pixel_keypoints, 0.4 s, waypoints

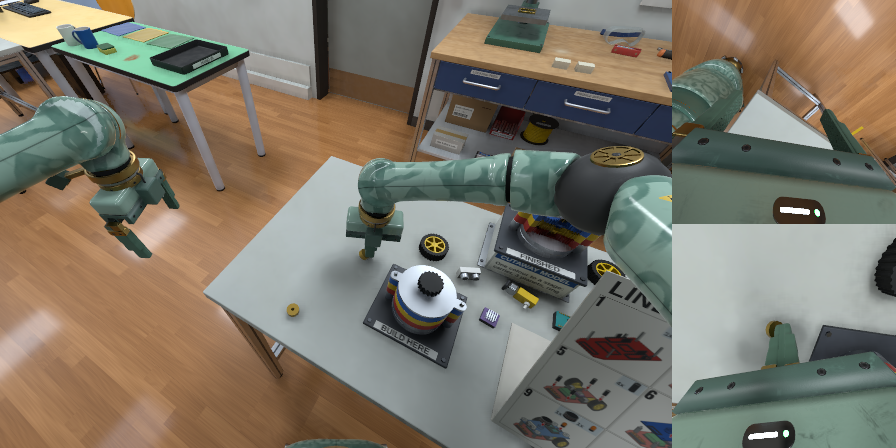R 78 63 654, 0 65 76, 99 9 -9, 0. L -340 4 545, 0 64 77, 7 -77 64, 110. Base. Head 0 50. Camera 569, 0 -64 -77

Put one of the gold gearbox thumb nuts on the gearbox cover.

R530484499522536499530538499 L287431500 B500500500 E499501
